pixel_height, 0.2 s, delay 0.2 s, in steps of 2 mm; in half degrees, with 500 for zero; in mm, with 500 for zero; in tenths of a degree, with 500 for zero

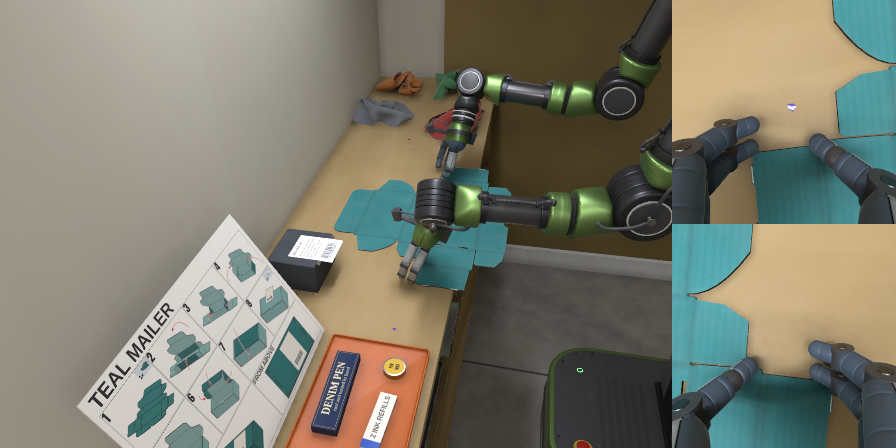R 215 794 1337, -30 95 10, 14 -7 99, 45, tips 0 -32 146, 12 30 146, -12 30 146. L 91 795 941, -30 95 9, 47 7 88, 45, tips 0 32 145, 12 -30 147, -12 -30 147. Base. Camera 1674, -6 58 82, 100 10 0

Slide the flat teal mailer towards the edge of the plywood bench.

R427150470493504503500t500500500i500500500m500500500 L433246455504498510544t500522501i500478500m500478500 B500500500
